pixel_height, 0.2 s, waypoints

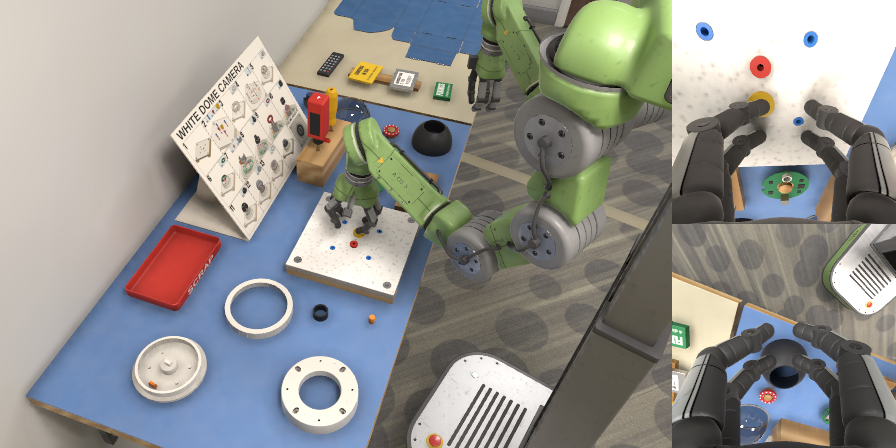R 386 912 1301, 0 100 -1, 8 -1 -100, 17, tips 18 -17 147, 18 17 146, -18 16 146, -18 -16 146. L 54 991 951, -6 99 11, -95 -9 30, 33, tips 18 27 147, 18 -22 145, -18 -27 147, -18 27 147. Base. Camera 1042, 1 72 69, 100 -2 0

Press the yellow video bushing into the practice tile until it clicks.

R479102130500500500501i500500500m500500500r500500500 L351223042500500500507t500500500i500493503m500500500r500500500 B500500500
